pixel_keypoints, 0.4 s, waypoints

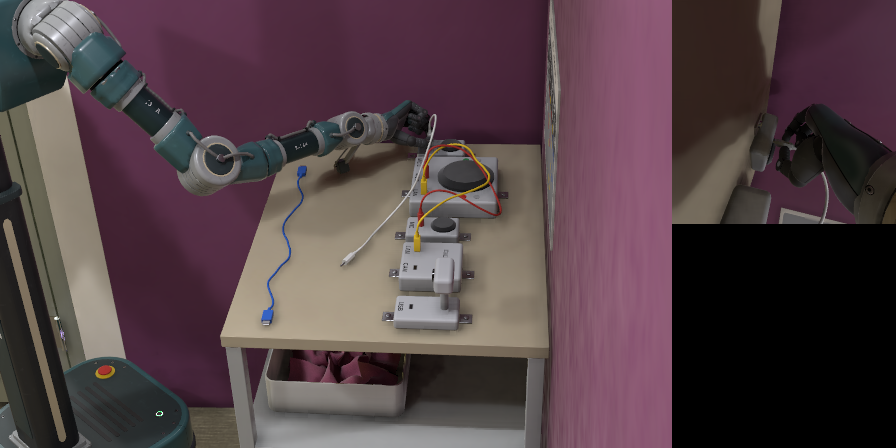R 209 -180 2370, 94 32 12, 12 -64 76, 0, tips 15 35 106, 19 56 108, 6 45 63, -10 43 56, -22 42 51. Base. Camera 1981, -6 -84 -54

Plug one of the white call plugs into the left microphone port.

R544353503596388502596377504t505521486i505480485m500500501r500500500l500500500 B500500500
